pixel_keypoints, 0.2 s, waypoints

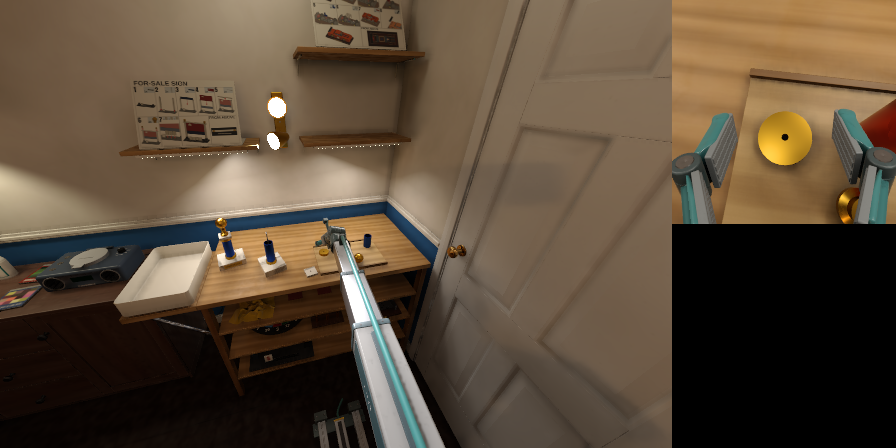R -64 102 1211, -29 25 92, 92 -20 34, 70. Camera 783, 0 -86 -50

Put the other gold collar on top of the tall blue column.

R493527517
